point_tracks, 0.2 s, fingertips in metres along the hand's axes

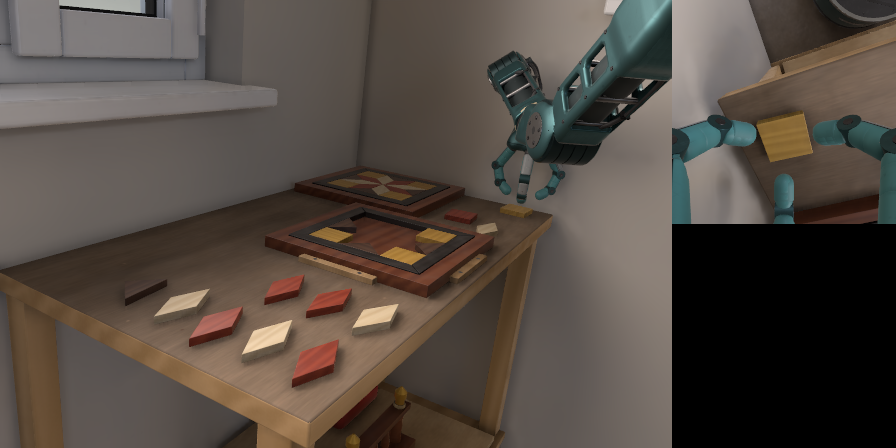R 368 -54 1161, -8 95 30, -98 -3 -18, 55, tips 0 -35 142, 31 18 142, -31 18 142. Base. Camera 308, 8 -95 -30
0: (532.6, 135.3, 1.124)
1: (538.9, 196.4, 1.168)
2: (503.5, 195.0, 1.154)
3 thumb: (0.000, -0.035, 0.142)
4 index: (0.031, 0.018, 0.142)
5 middle: (-0.031, 0.018, 0.142)
base: (0.000, 0.000, 0.000)

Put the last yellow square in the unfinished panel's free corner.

0: (531.8, 134.9, 1.128)
1: (538.3, 195.8, 1.171)
2: (502.8, 194.5, 1.158)
3 thumb: (0.000, -0.036, 0.141)
4 index: (0.032, 0.019, 0.142)
5 middle: (-0.032, 0.018, 0.142)
